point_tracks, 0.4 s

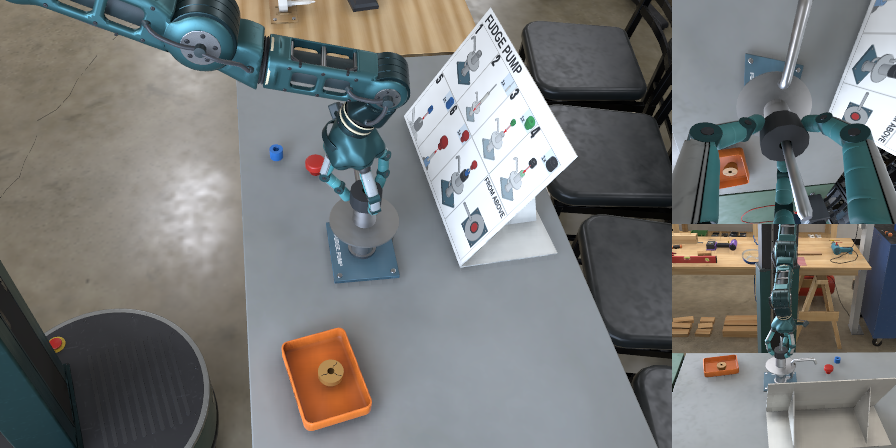R 51 -51 1163, 20 67 72, 96 2 -29, 49, tips 0 -34 151, 28 16 151, -29 17 152. Base. Camera 1817, 2 -64 -77
0: (352.1, 139.9, 1.078)
1: (345.4, 193.0, 1.174)
2: (384.9, 193.3, 1.153)
3: (0.000, -0.034, 0.151)
4: (0.028, 0.016, 0.151)
5: (-0.029, 0.017, 0.152)
base: (0.000, 0.000, 0.000)

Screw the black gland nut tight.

0: (360.4, 132.0, 1.088)
1: (357.0, 185.1, 1.182)
2: (371.4, 201.1, 1.143)
3: (0.000, -0.005, 0.139)
4: (-0.006, -0.003, 0.132)
5: (0.007, -0.004, 0.130)
